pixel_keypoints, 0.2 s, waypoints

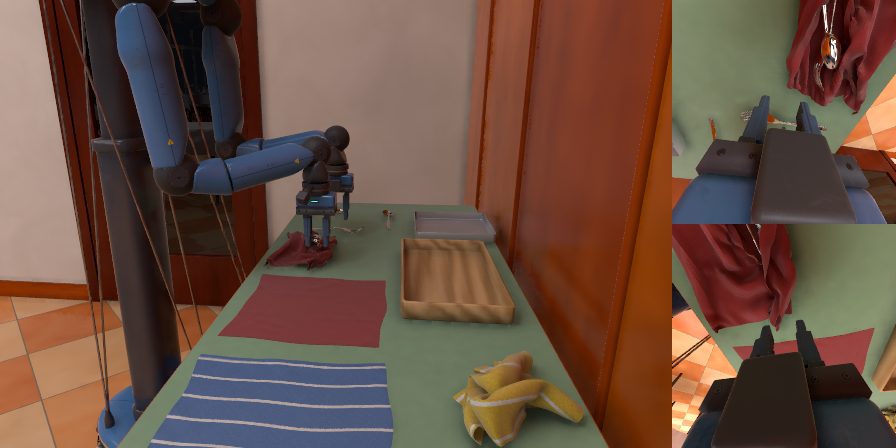R -47 42 1226, 1 96 29, 99 3 -13, 34. L 4 -27 1446, 1 96 29, -99 -3 13, 40. Base. Camera 468, -1 -96 -29

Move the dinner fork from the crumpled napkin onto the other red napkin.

R482452505472521505493522505 L495427486485487487505488486 B500500500
